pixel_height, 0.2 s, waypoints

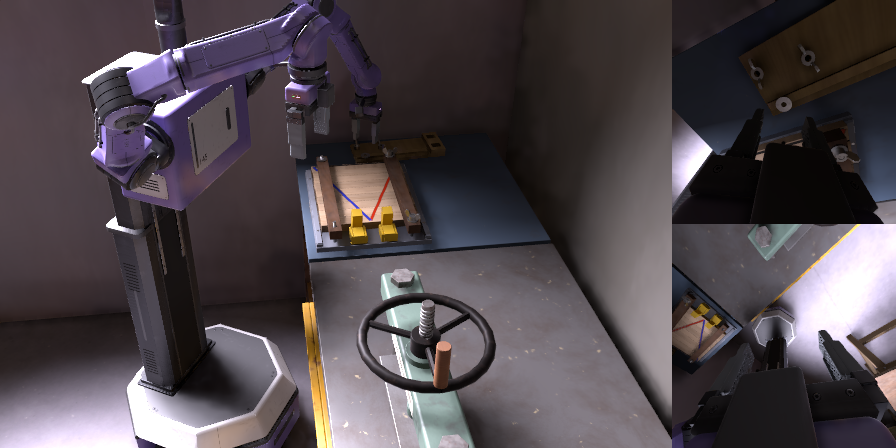R -58 648 1218, 0 100 0, -40 0 -92, 94. L 80 1108 2092, 0 100 0, 90 0 -43, 56. Base. Camera 1197, -1 57 82, 100 1 0

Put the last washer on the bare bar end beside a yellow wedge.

R309138549 L364142066 B500500500
